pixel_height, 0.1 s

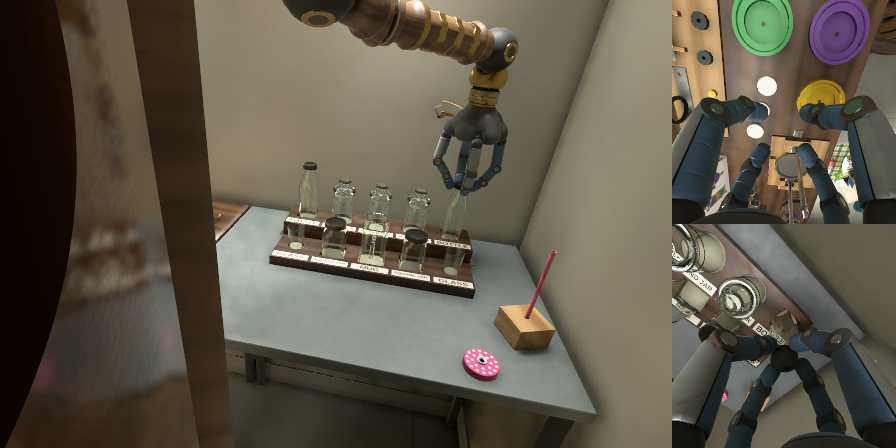R 317 297 803, 0 100 0, 98 0 -21, 31, tips 0 -25 178, 25 -3 178, 7 25 179, -25 5 179. L -497 326 710, 0 100 0, 65 0 -76, 59, tips 0 39 179, 40 0 179, 0 -39 179, -39 0 179. Base. Camera 493, 3 47 88, 100 -7 0

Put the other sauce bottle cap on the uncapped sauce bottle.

R460184194500501500503t500499500i502499500m499501500r498499500 L084186167t500500500i500500500m500500500r500500500
